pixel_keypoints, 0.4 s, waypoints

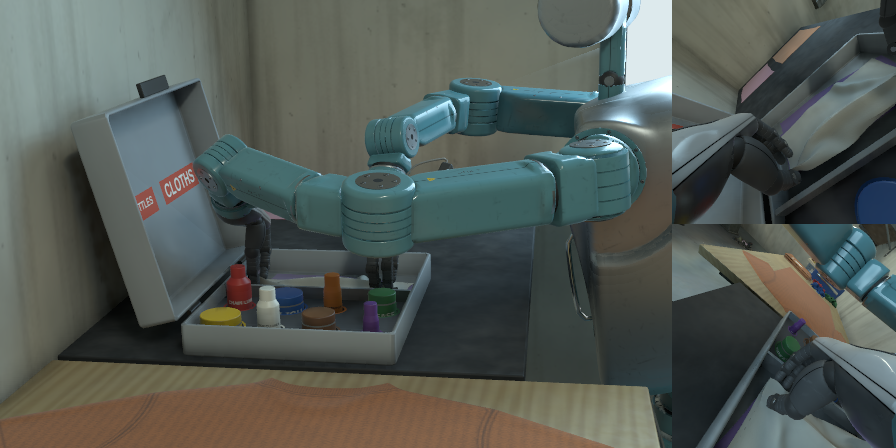R 78 83 1611, 4 97 26, -30 26 -92, 22, tips 15 28 125, 21 65 125, 4 65 125. L -122 79 1652, 4 97 25, -13 26 -96, 21, tips 15 -29 125, 21 -65 126, 4 -65 125. Base. Camera 540, -3 -97 -25

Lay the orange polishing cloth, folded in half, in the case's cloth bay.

R548459499554568500546581498t500499500i500501500m500500500 L417456499418575498423562500t500500500i500500500m500500500 B500500500
